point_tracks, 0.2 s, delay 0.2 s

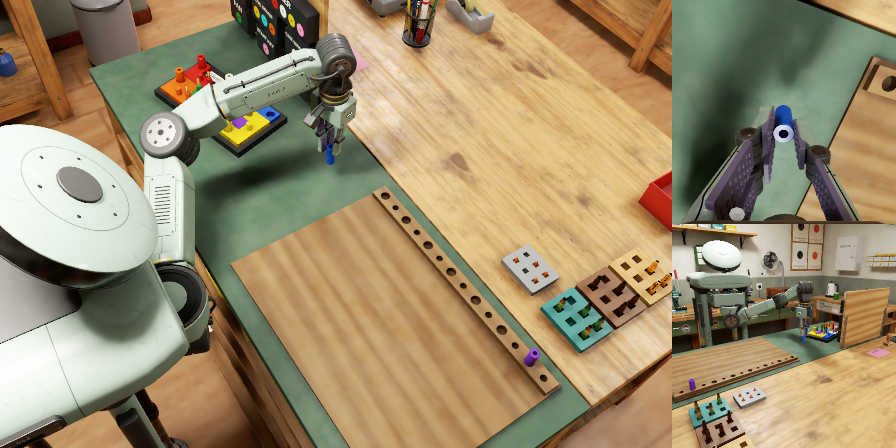R -10 -177 1455, -4 59 80, 76 54 -36, 17. Base. Camera 2079, 4 -59 -81
0: (332.5, 104.1, 1.359)
1: (324.2, 139.7, 1.462)
2: (336.9, 148.0, 1.448)
base: (0.000, 0.000, 0.000)

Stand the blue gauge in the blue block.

0: (293.2, 70.7, 1.417)
1: (289.0, 107.8, 1.519)
2: (298.5, 114.0, 1.508)
